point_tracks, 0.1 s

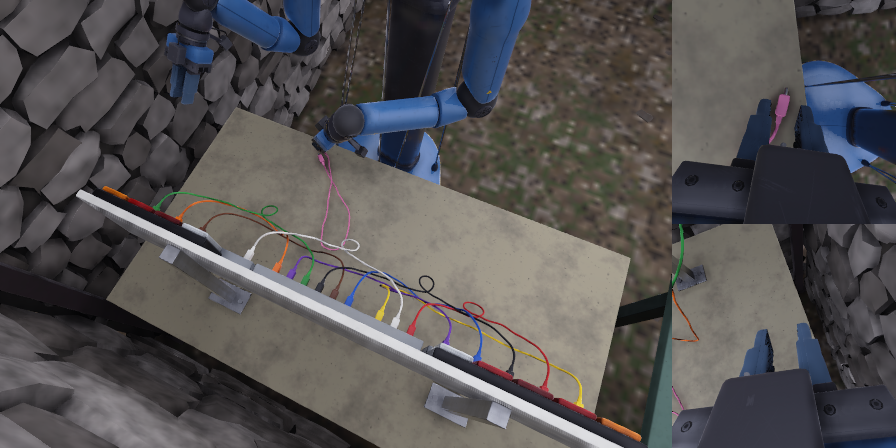R -359 -301 947, -35 79 50, -81 -53 26, 26. L -42 -237 1166, -32 2 95, 68 -69 25, 26. Base. Camera 1042, -5 -37 -93
0: (190.1, 42.0, 0.886)
1: (188.3, 98.5, 0.941)
2: (174.2, 89.6, 0.953)
10: (333.6, 130.6, 1.052)
11: (325.8, 135.2, 1.171)
12: (314.7, 145.6, 1.160)
base: (0.000, 0.000, 0.000)

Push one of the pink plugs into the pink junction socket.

0: (190.1, 41.9, 0.886)
1: (188.3, 98.5, 0.941)
2: (174.1, 89.6, 0.953)
10: (328.8, 134.8, 1.058)
11: (325.1, 137.5, 1.178)
12: (312.2, 146.3, 1.169)
